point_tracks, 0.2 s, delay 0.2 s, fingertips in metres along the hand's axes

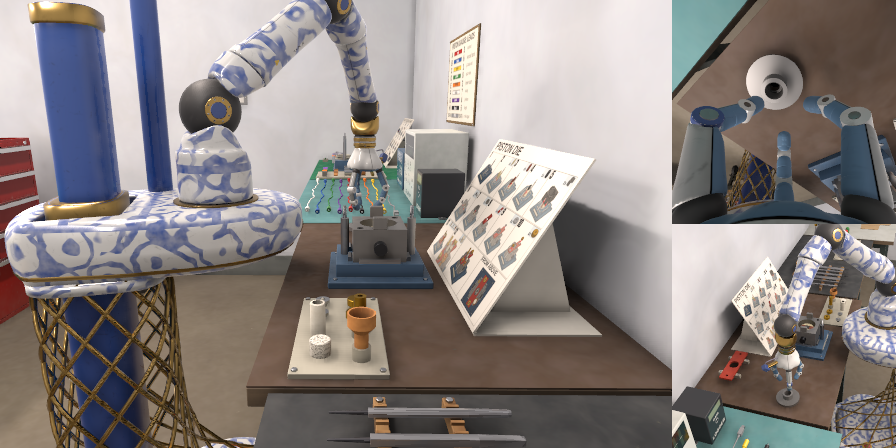R 77 -57 1300, 1 98 22, 37 20 -91, 52, tips 0 -34 147, 29 17 147, -29 17 147. Base. Camera 337, -1 -97 -24
0: (363.7, 157.4, 1.274)
1: (358.0, 199.9, 1.333)
2: (369.0, 204.2, 1.268)
3 thumb: (0.000, -0.034, 0.147)
4 index: (0.029, 0.017, 0.147)
5 middle: (-0.029, 0.017, 0.147)
base: (0.000, 0.000, 0.000)

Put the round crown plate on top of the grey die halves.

0: (362.8, 164.0, 1.296)
1: (356.8, 205.1, 1.357)
2: (368.2, 210.1, 1.293)
4 index: (0.029, 0.018, 0.147)
